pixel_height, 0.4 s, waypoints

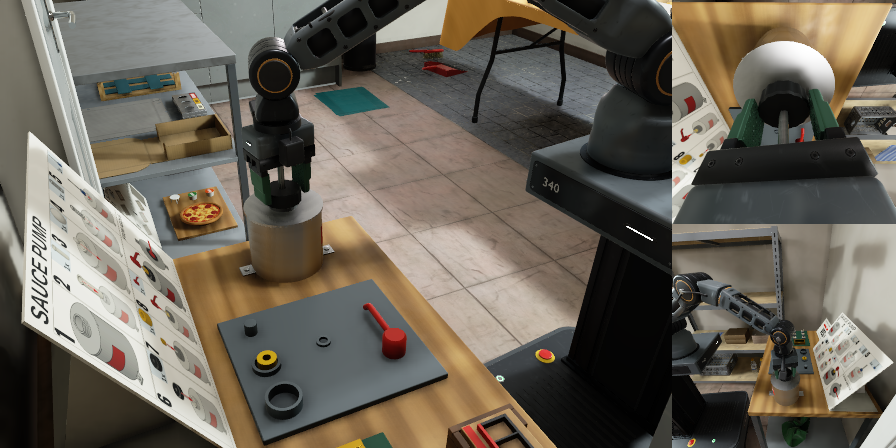R -91 436 798, 0 100 1, 83 0 56, 57. Camera 577, -1 54 84, 100 2 0

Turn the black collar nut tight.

R281186141499596500490
